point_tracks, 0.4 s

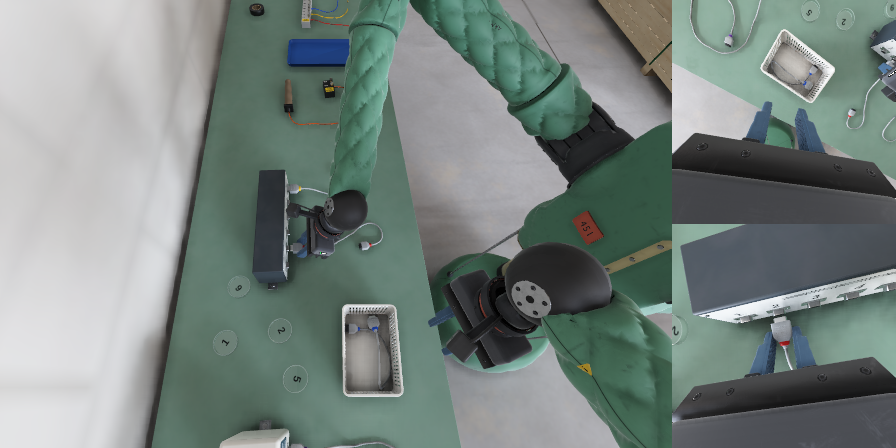R -85 59 788, -51 43 75, -6 -88 46, 24. L 168 172 487, -26 53 81, -35 -83 43, 34. Camera 764, 1 -46 -89
0: (324.0, 226.7, 0.698)
1: (301.2, 254.7, 0.778)
2: (301.0, 238.7, 0.798)
10: (495.0, 310.3, 0.390)
11: (434.8, 317.0, 0.499)
12: (452.1, 351.0, 0.475)

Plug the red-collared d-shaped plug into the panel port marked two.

0: (320.0, 226.3, 0.698)
1: (297.7, 250.0, 0.783)
2: (297.6, 242.7, 0.792)
10: (495.2, 310.1, 0.390)
11: (435.0, 316.8, 0.499)
12: (452.2, 350.9, 0.475)
